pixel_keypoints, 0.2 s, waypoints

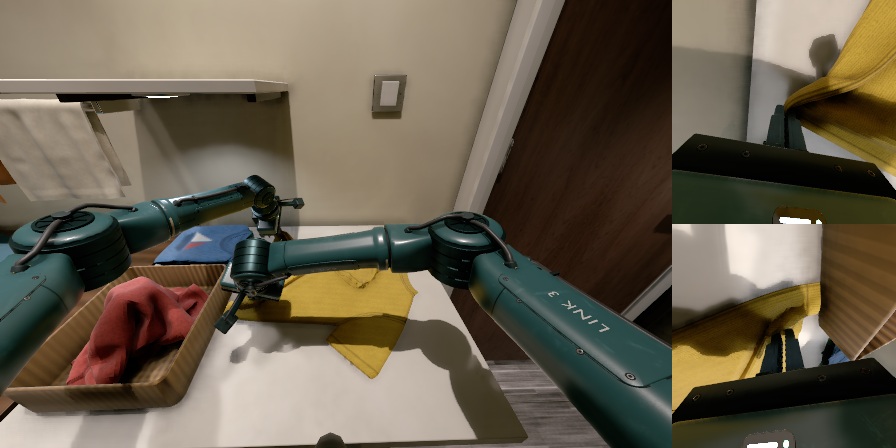R -188 161 519, -29 49 82, -95 -27 -18, 6. L -183 25 705, -1 48 87, 0 87 -48, 3. Base. Head -1 31. Camera 428, 0 -85 -52

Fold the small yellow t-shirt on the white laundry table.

R418582503426607502412602500 L432481501441513504442508498 B500500500
